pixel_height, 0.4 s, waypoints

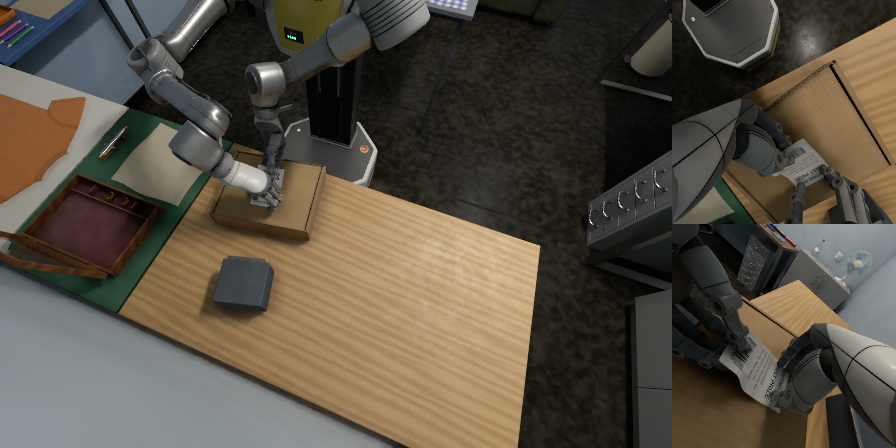R -189 728 423, 2 100 0, 97 -2 -23, 36, tips 14 25 134, 25 77 135, 6 76 135, -11 77 131. L -175 717 503, -16 49 -85, -9 -87 -49, 0, tips 17 -44 134, 25 -56 136, 6 -57 136, -11 -52 131. Base. Camera 812, 1 90 43, 100 -1 0

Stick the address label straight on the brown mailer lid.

R263197079500500500501t500500500i500500500m500500500r500501500 L270170095500501500500t495489496i499506498m500504498r500499500 B500500500
